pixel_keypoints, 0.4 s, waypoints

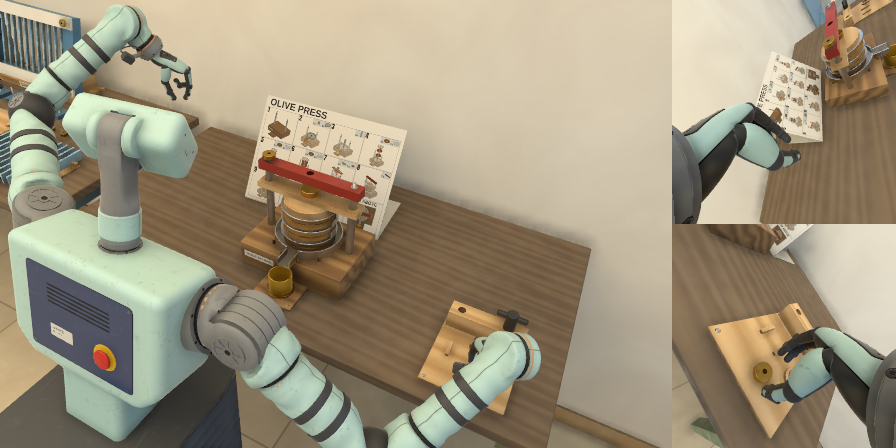R 278 293 1067, -5 78 62, 14 -61 78, 45, tips 12 11 104, 20 69 105, 6 68 105. L -389 -319 1338, -5 79 62, -97 9 -21, 6, tips 13 -26 104, 13 -53 105, 6 -36 62. Base. Camera 1720, 5 -78 -62

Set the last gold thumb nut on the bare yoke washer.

R650660507637741504635698508t500500500i500500500m500500500 L338237500339308501347307499t500500500i500500500m500500500 B500500500
